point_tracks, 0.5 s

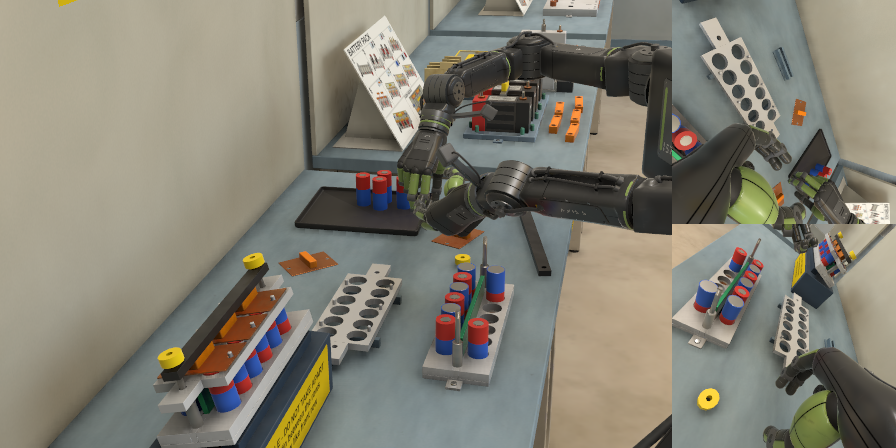R 179 -39 1811, 5 92 40, -50 37 -78, 43, tips 15 18 124, 24 76 125, 6 76 125, -10 40 66, -22 39 60. L 167 -58 1541, -6 -40 91, 58 -76 -30, 46, tips 15 -16 124, 23 -77 125, 6 -77 125, -10 -41 65, -21 -39 59. Base. Camera 822, -4 -91 -40
0: (427.2, 143.9, 1.763)
1: (434.5, 197.4, 1.835)
2: (420.5, 208.8, 1.786)
3: (0.015, 0.018, 0.124)
4: (0.024, 0.076, 0.125)
5: (0.006, 0.076, 0.125)
6: (-0.010, 0.040, 0.066)
7: (-0.022, 0.039, 0.060)
10: (449.1, 216.8, 1.431)
11: (448.9, 172.2, 1.531)
12: (424.2, 203.0, 1.551)
13: (0.015, -0.016, 0.124)
14: (0.023, -0.077, 0.125)
15: (0.006, -0.077, 0.125)
16: (-0.010, -0.041, 0.065)
17: (-0.021, -0.039, 0.059)
base: (0.000, 0.000, 0.000)

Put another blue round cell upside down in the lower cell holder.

0: (412.5, 120.3, 1.895)
1: (421.2, 171.0, 1.966)
2: (405.4, 180.8, 1.920)
3: (0.015, 0.017, 0.124)
7: (-0.021, 0.039, 0.060)
10: (449.4, 216.6, 1.432)
11: (449.2, 172.0, 1.531)
12: (424.5, 202.7, 1.551)
